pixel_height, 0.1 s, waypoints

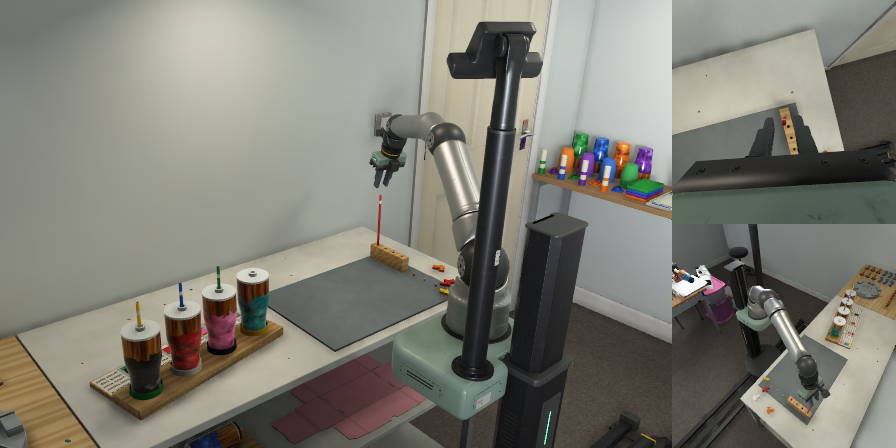R 170 700 2098, -17 94 30, 86 0 51, 26. Base. Camera 986, 1 38 93, 100 -2 0

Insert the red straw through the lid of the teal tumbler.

R380190258 B500500500
